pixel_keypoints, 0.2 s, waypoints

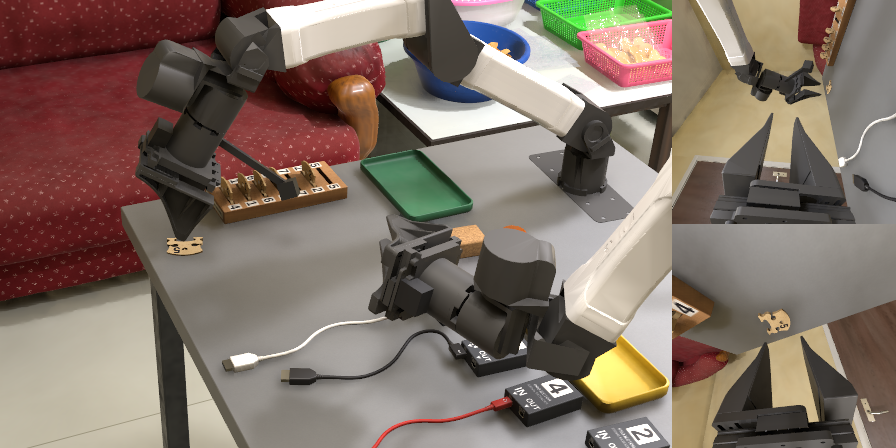R -191 -1 1413, -52 75 41, 10 53 -84, 42. L 63 10 1221, -71 -46 53, -22 87 45, 28. Camera 797, 2 -85 -53

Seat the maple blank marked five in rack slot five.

R394402505350491505349531506 L641592500551540500561483500
